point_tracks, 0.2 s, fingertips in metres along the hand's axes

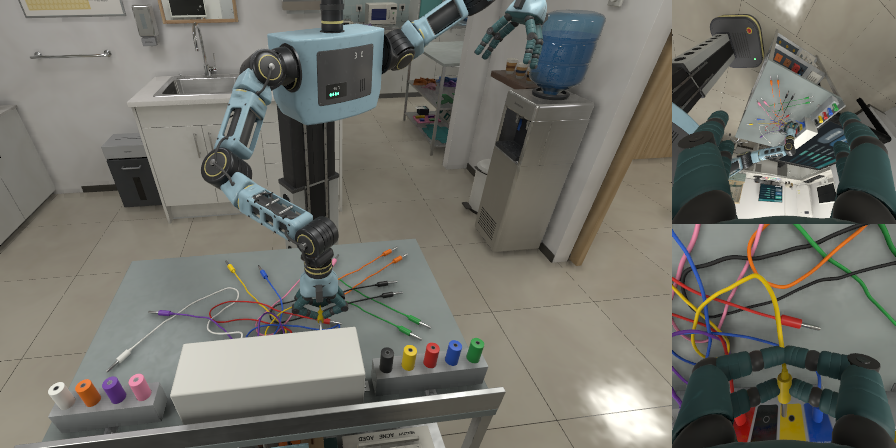R -37 213 876, 1 84 53, 100 -4 5, 0, tips 19 -4 107, 19 5 106, -19 11 107, -19 -11 107. L 411 -406 907, -32 88 33, 57 46 -67, 112, tips 19 66 131, 19 -66 131, -19 -66 131, -19 66 131. Base. Camera 734, -1 -82 -57
0: (317.6, 274.4, 0.812)
1: (315.0, 314.3, 0.875)
2: (323.6, 313.9, 0.876)
3 thumb: (0.019, -0.004, 0.107)
4 index: (0.019, 0.005, 0.106)
5 middle: (-0.019, 0.011, 0.107)
6 ring: (-0.019, -0.011, 0.107)
10: (529.8, 1.2, 0.867)
11: (530.2, 59.6, 0.862)
12: (482.2, 50.7, 0.951)
13 thumb: (0.019, 0.066, 0.131)
14 index: (0.019, -0.066, 0.131)
15 middle: (-0.019, -0.066, 0.131)
16 ring: (-0.019, 0.066, 0.131)
base: (0.000, 0.000, 0.000)

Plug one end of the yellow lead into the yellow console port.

0: (320.2, 283.8, 0.808)
1: (317.8, 323.9, 0.870)
2: (326.5, 323.0, 0.871)
3 thumb: (0.019, 0.010, 0.092)
4 index: (0.019, -0.015, 0.083)
5 middle: (-0.019, -0.011, 0.085)
6 ring: (-0.019, 0.011, 0.083)
10: (529.6, 1.1, 0.867)
11: (529.9, 59.6, 0.862)
12: (482.0, 50.6, 0.951)
